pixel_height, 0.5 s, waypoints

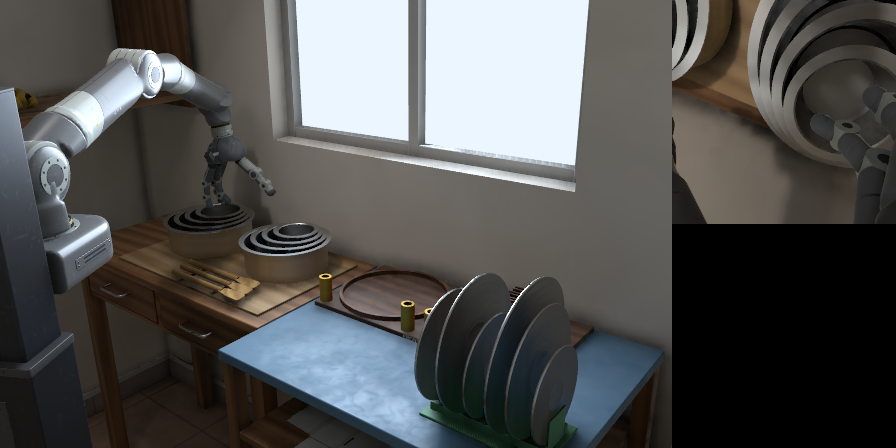R -303 572 1864, 16 98 -8, -90 17 40, 125, tips 0 -112 163, 30 81 178, 0 36 178, -30 81 178. Base. Camera 721, -1 34 94, 100 4 0

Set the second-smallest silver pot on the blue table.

R238214091501500500501t500499500i500500500m500500500r500500500 B500500500
